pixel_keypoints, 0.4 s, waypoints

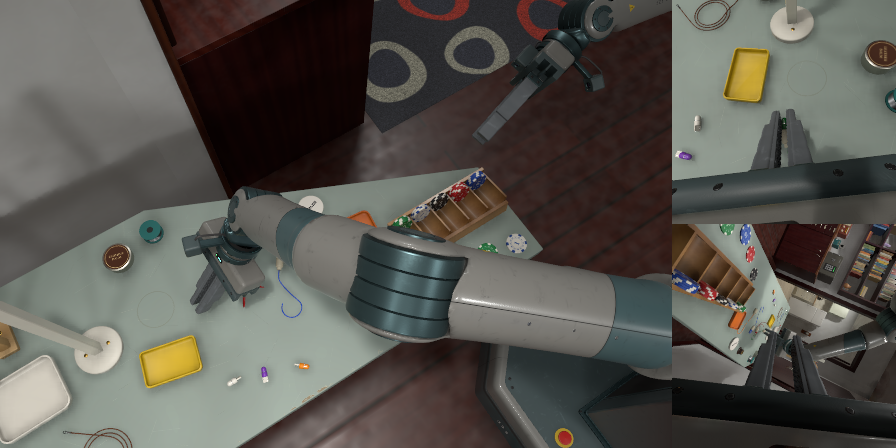R 248 -151 936, -67 74 -2, 1 -2 -100, 22. L -239 139 992, -48 60 65, -56 -77 30, 8. Camera 1007, 0 -36 -93

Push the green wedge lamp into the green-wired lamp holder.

R693285499643367499650360499 L388568512358606514370636509
